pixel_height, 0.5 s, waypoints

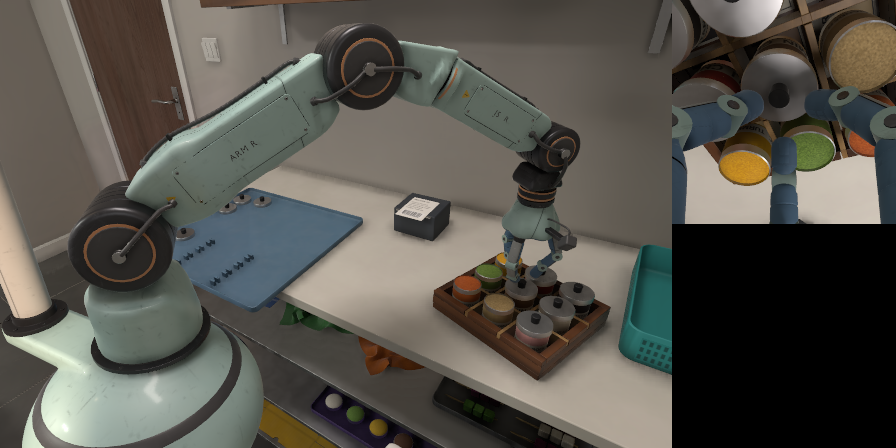R 329 492 653, 1 100 1, -96 0 27, 31, tips 0 -23 146, 20 12 147, -20 12 147. Base. Camera 605, -3 49 87, 100 6 0

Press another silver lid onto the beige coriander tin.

R430229130503531501501t500500500i500499500m500500499 B500500500
